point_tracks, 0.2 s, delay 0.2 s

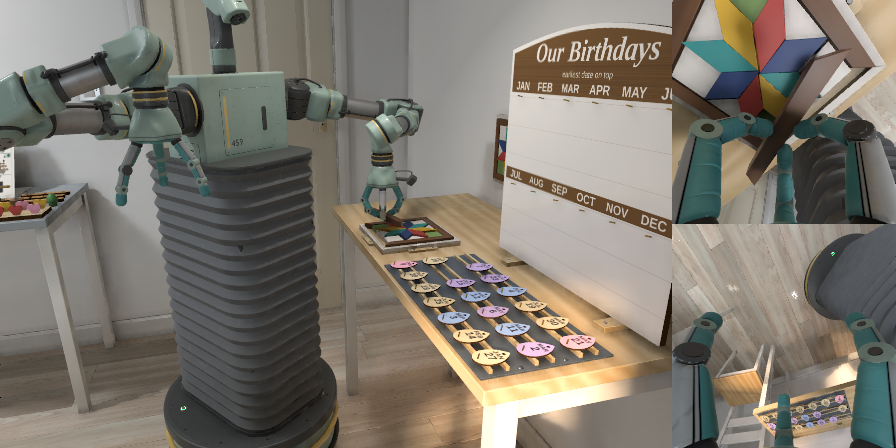R -322 -65 917, 3 95 31, 66 -26 71, 142, tips 0 -82 147, 71 41 147, -71 41 147. L 131 -19 1372, 4 95 31, -8 31 -95, 25, tips 0 20 132, 19 -10 133, -18 -9 133. Base. Camera 468, -4 -95 -31
0: (153.3, 122.9, 0.880)
1: (120.9, 197.5, 0.859)
2: (199.8, 179.6, 0.974)
3: (0.000, -0.082, 0.147)
4: (0.071, 0.041, 0.147)
5: (-0.071, 0.041, 0.147)
10: (381.4, 174.1, 1.336)
11: (381.8, 218.6, 1.351)
12: (381.7, 213.9, 1.394)
13: (0.000, 0.020, 0.132)
14: (0.019, -0.010, 0.133)
15: (-0.018, -0.009, 0.133)
base: (0.000, 0.000, 0.000)

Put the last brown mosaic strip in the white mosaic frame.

0: (152.9, 123.1, 0.879)
1: (120.6, 197.8, 0.859)
2: (199.5, 179.8, 0.974)
10: (370.7, 184.1, 1.310)
11: (370.0, 228.5, 1.333)
12: (372.5, 225.0, 1.360)
13: (0.000, 0.020, 0.131)
14: (0.015, -0.009, 0.131)
15: (-0.015, -0.009, 0.132)
